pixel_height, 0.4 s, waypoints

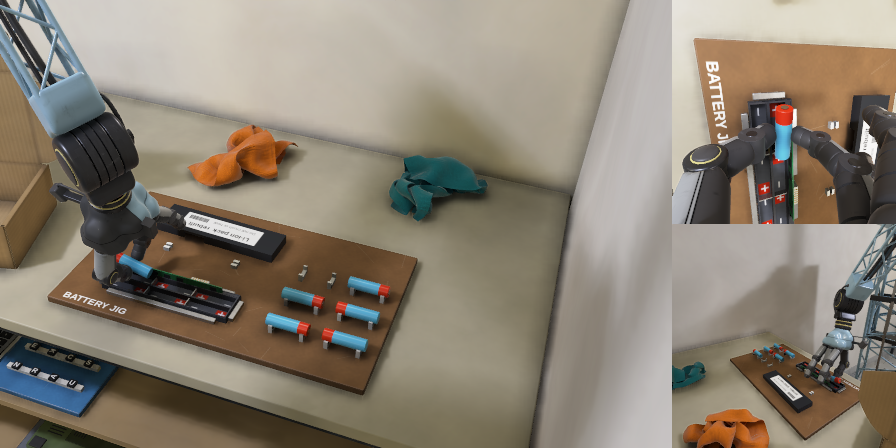R -293 781 912, -3 94 34, 39 -30 87, 14, tips 0 -20 175, 30 94 176, 0 17 178, -30 98 175. Camera 839, 3 61 80, 100 -4 0

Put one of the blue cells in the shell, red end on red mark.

R132263051500500500487t500507497i500500500m500487495r500500500
